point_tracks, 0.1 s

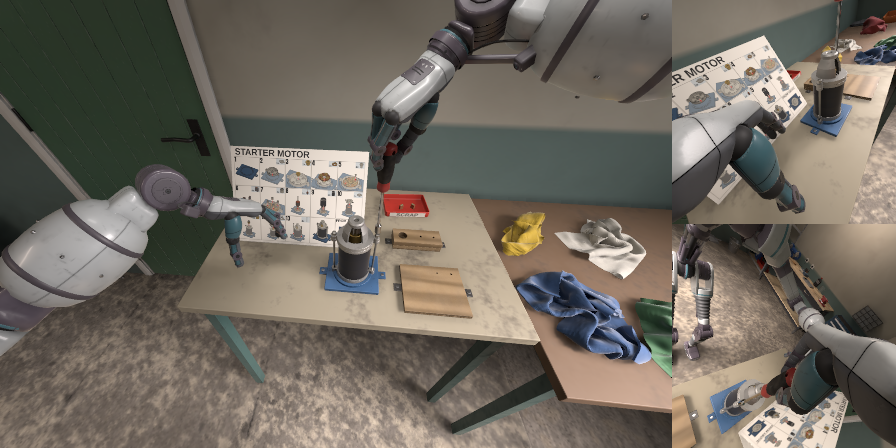R 101 -124 470, -11 64 76, -88 30 -38, 11, tips 17 37 152, 23 81 155, 9 56 79. L -197 57 648, 23 83 50, -65 51 -55, 111, tips 21 8 153, 34 -123 155, 9 -124 154. Base. Camera 610, 0 -73 -69
0: (409.2, 91.7, 0.378)
1: (394.6, 156.0, 0.476)
2: (381.4, 159.4, 0.464)
3: (0.017, 0.037, 0.152)
4: (0.023, 0.081, 0.155)
5: (0.009, 0.056, 0.079)
10: (240.1, 204.7, 0.587)
11: (237.7, 259.5, 0.612)
12: (279.0, 231.3, 0.684)
13: (0.021, 0.008, 0.153)
14: (0.034, -0.123, 0.155)
15: (0.009, -0.124, 0.154)
base: (0.000, 0.000, 0.000)

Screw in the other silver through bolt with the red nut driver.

0: (409.5, 91.1, 0.377)
1: (392.6, 156.7, 0.471)
2: (384.0, 158.9, 0.464)
3: (0.026, 0.078, 0.135)
4: (0.031, 0.040, 0.136)
10: (240.1, 204.7, 0.585)
11: (237.7, 259.7, 0.610)
12: (279.1, 231.3, 0.682)
13: (0.021, 0.007, 0.153)
14: (0.033, -0.124, 0.155)
